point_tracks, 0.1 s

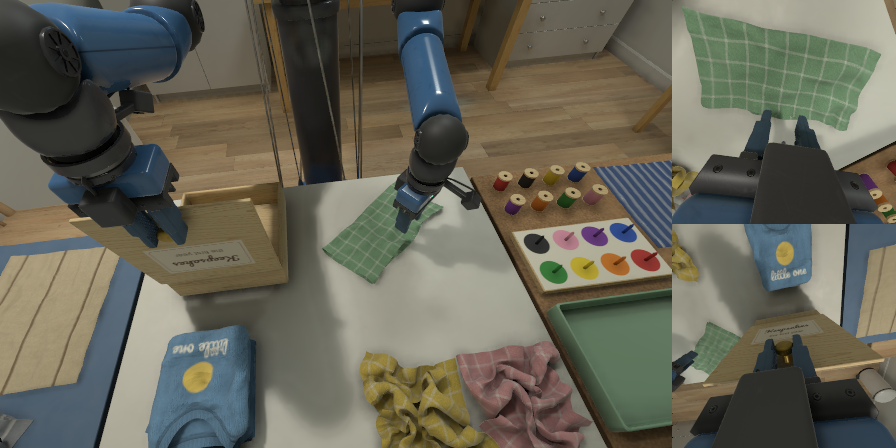R -221 11 401, 4 58 82, -99 12 -4, 25. L 155 -10 666, -3 54 84, 68 -61 41, 36. Base. Camera 609, -4 -58 -81
0: (104.2, 163.6, 0.303)
1: (181.8, 229.6, 0.401)
2: (146.3, 233.8, 0.400)
10: (422.0, 182.4, 0.565)
11: (414.7, 210.8, 0.677)
12: (399.5, 226.6, 0.654)
base: (0.000, 0.000, 0.000)

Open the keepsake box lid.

0: (102.6, 179.5, 0.296)
1: (179.7, 239.9, 0.398)
2: (149.1, 243.5, 0.396)
10: (422.1, 183.0, 0.564)
11: (414.8, 211.2, 0.677)
12: (399.6, 227.1, 0.654)
